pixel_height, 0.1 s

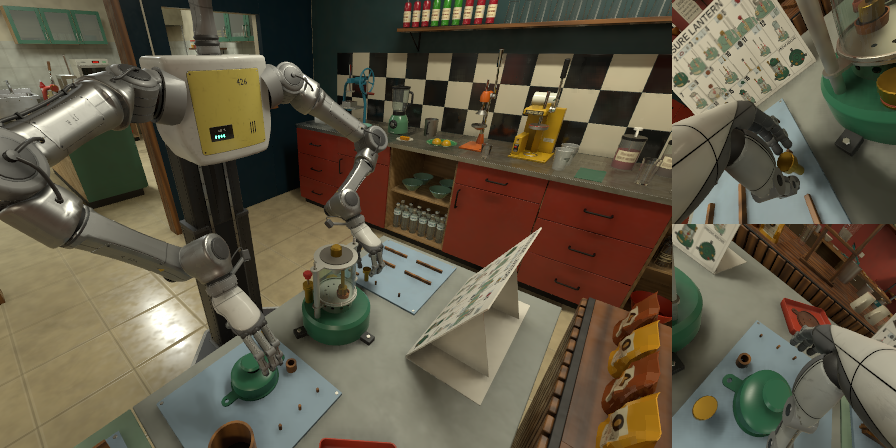R -189 588 500, -4 100 4, 74 5 -67, 104, tips 6 -30 123, 25 132 121, 7 132 122, -11 133 118. L 99 641 855, 0 100 0, -75 0 66, 39, tips 14 -23 134, 26 -78 135, 7 -78 136, -11 -43 72. Base. Camera 700, 0 48 88, 100 0 0

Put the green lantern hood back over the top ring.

R251345106t500503502i500497503m500497503r500496503 L365267059500500500501t500501500i500501500m500500500r500500500 B500500500
